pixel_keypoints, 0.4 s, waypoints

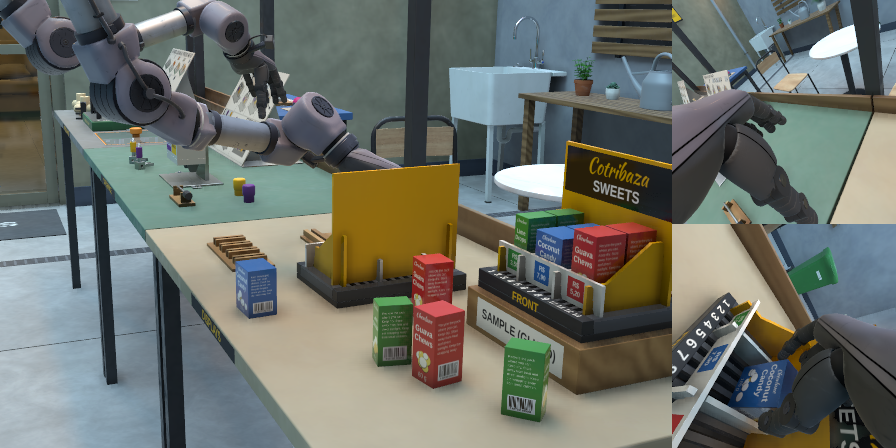R 86 8 1418, 17 97 -17, 95 -11 28, 44, tips 15 6 125, 24 85 126, 5 44 65, -12 42 57, -28 39 52. L -139 -253 1814, 19 91 36, -25 40 -88, 96, tips 15 12 123, 26 -105 124, 5 -106 125, -16 -106 122, -40 -102 103. Base. Camera 460, 1 -97 -25

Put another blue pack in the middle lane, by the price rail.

R530363501527468501559462502t500502500i500501500m500499509r500499508l500499507 L422239500425334500443311500 B500500500
